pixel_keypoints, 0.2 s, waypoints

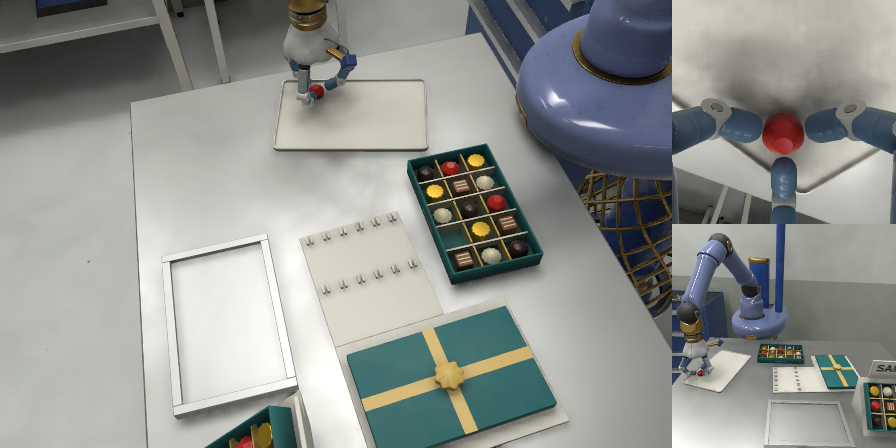R -36 -235 1080, 5 58 81, -97 23 -10, 31, tips 0 -24 132, 20 12 132, -20 12 132. Camera 1657, -6 -58 -82

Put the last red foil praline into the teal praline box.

R473219500489299500468305501t500506500i493497500m504498500
